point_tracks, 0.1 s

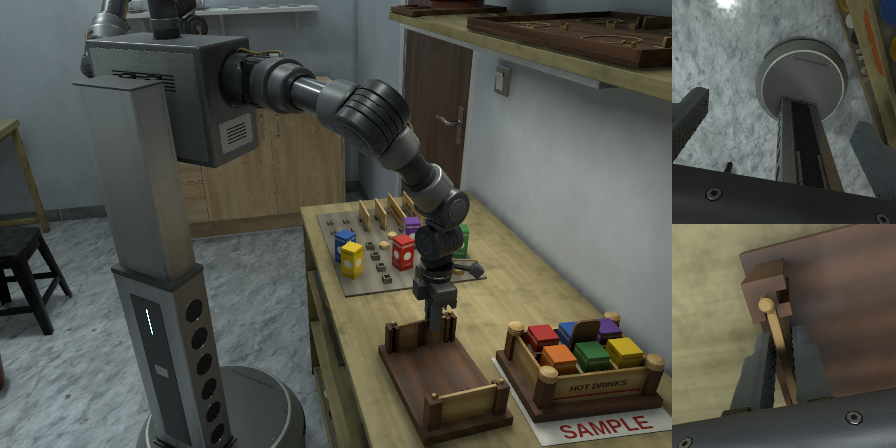R 210 215 1083, 2 89 46, 25 44 -86, 15. L -420 -399 1569, 3 89 46, 88 19 -43, 110. Base. Camera 770, -2 -89 -46
0: (435.0, 275.4, 1.029)
1: (428.0, 316.9, 1.098)
2: (434.6, 326.6, 1.068)
10: (196.1, 57.3, 1.514)
11: (217.9, 98.6, 1.541)
12: (186.5, 95.2, 1.597)
base: (0.000, 0.000, 0.000)

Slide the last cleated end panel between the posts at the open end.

0: (435.3, 275.2, 1.028)
1: (427.8, 316.0, 1.100)
2: (435.4, 327.1, 1.066)
10: (196.1, 57.2, 1.514)
11: (218.0, 98.6, 1.541)
12: (186.5, 95.1, 1.597)
